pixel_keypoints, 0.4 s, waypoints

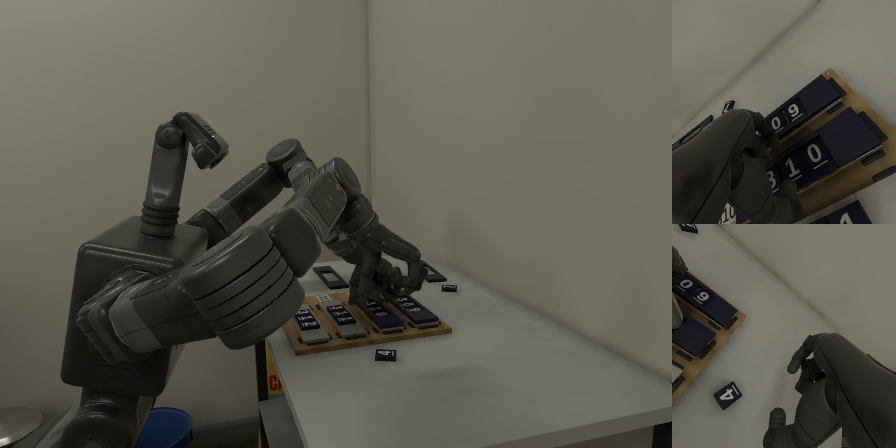R 94 125 858, 3 98 18, 96 -8 28, 27, tips 16 17 107, 16 75 108, 7 44 74, -10 41 66, -21 39 59. L 82 169 1082, 3 98 20, -96 8 -27, 23, tips 16 -21 107, 16 -74 109, 6 -44 74, -10 -40 66, -21 -39 60. Base. Camera 404, -3 -98 -19

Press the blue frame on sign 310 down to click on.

R554505500t500500500i500500500m500500499r500500499l500500499 L537538500529622501546619499t500498499i501505499m500500501r500500501l500500499 B500500500
